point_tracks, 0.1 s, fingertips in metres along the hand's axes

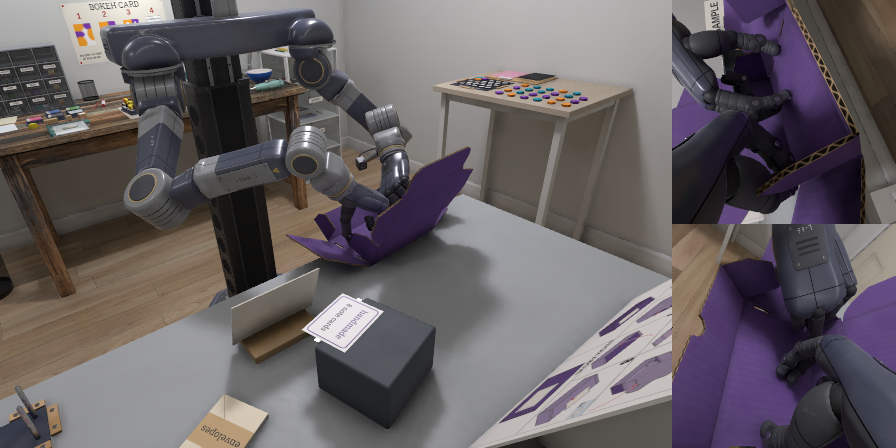R 62 25 867, 6 87 49, 92 -23 30, 50, tips 15 14 123, 24 80 125, 6 79 125, -9 41 64, -21 40 58. L 171 -15 908, 64 77 2, 53 -46 72, 0, tips 14 -37 124, 23 -49 125, 6 -52 125, -10 -43 56, -22 -42 51. Base. Camera 473, -5 -87 -50
0: (364.1, 181.3, 0.808)
1: (349.8, 239.7, 0.856)
2: (380.9, 231.3, 0.878)
3 thumb: (0.015, 0.014, 0.123)
4 index: (0.024, 0.080, 0.125)
5 middle: (0.006, 0.079, 0.125)
6 ring: (-0.009, 0.041, 0.064)
7 little: (-0.021, 0.040, 0.058)
10: (379.3, 172.6, 0.905)
11: (417.2, 214.0, 0.915)
12: (413.5, 218.2, 0.900)
13 thumb: (0.014, -0.037, 0.124)
14 index: (0.023, -0.049, 0.125)
15 middle: (0.006, -0.052, 0.125)
16 ring: (-0.010, -0.043, 0.056)
17 little: (-0.022, -0.042, 0.051)
base: (0.000, 0.000, 0.000)

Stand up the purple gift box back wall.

0: (363.2, 192.1, 0.816)
1: (349.1, 249.2, 0.866)
2: (380.0, 240.6, 0.887)
3 thumb: (0.015, 0.015, 0.124)
4 index: (0.024, 0.079, 0.125)
5 middle: (0.006, 0.080, 0.126)
10: (379.4, 175.6, 0.913)
11: (415.7, 217.8, 0.922)
12: (411.9, 221.8, 0.908)
13 thumb: (0.022, -0.052, 0.119)
14 index: (0.022, -0.042, 0.122)
15 middle: (0.006, -0.047, 0.122)
16 ring: (-0.011, -0.043, 0.056)
17 little: (-0.021, -0.041, 0.052)
